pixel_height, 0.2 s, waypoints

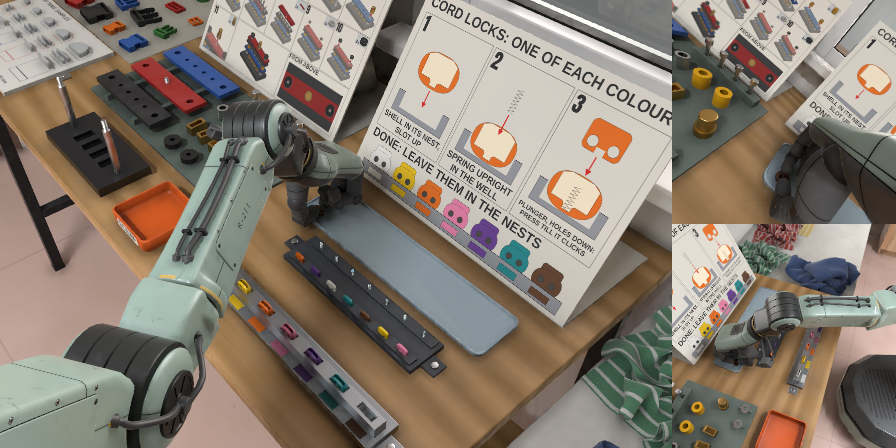R -28 709 756, 0 100 0, 66 0 75, 2, tips 22 39 128, 25 69 130, 8 52 86, -13 49 76. Base. Camera 713, -1 70 72, 100 1 0

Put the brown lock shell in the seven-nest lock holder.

R321212004500500500498t501503500i501497500m500500497r500500498 B500500501
